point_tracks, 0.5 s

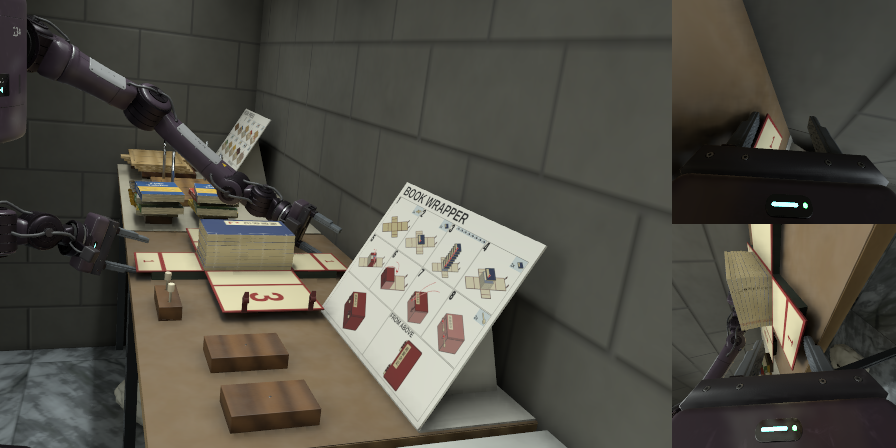R -415 62 1298, 62 25 74, -35 94 -2, 56. L -16 47 1533, 84 50 -21, 42 -84 -33, 70. Base. Camera 457, 11 -97 -24
0: (82.0, 240.0, 1.208)
1: (141.8, 235.8, 1.298)
2: (128.9, 270.3, 1.297)
10: (288.2, 217.4, 1.559)
11: (336.2, 226.5, 1.519)
12: (320.8, 257.0, 1.548)
base: (0.000, 0.000, 0.000)

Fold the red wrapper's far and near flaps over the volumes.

0: (93.7, 210.1, 1.206)
1: (152.8, 207.6, 1.296)
2: (140.0, 242.1, 1.295)
10: (289.9, 198.2, 1.540)
11: (338.5, 206.8, 1.500)
12: (322.9, 238.0, 1.530)
